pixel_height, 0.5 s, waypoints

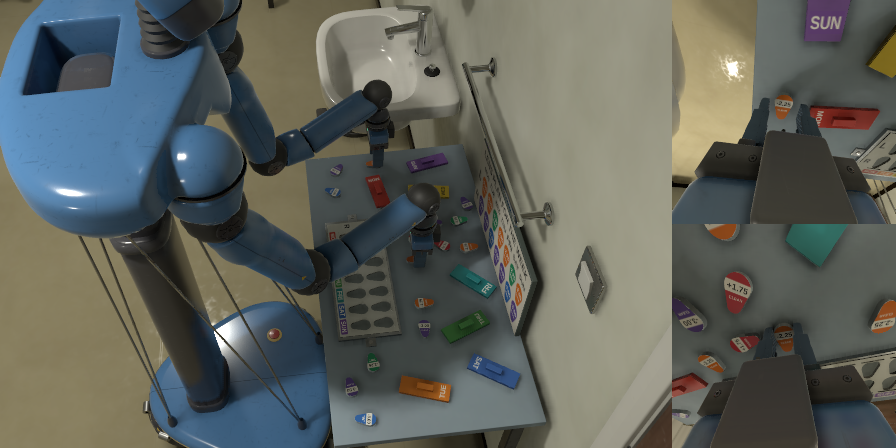R 151 1424 1024, 0 100 0, 2 0 -100, 27. L 57 1405 1358, 0 100 0, 12 0 -99, 41. Base. Camera 1440, -3 78 62, 100 4 0

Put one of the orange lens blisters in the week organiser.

R416252041500499500495 L375155035 B500500500
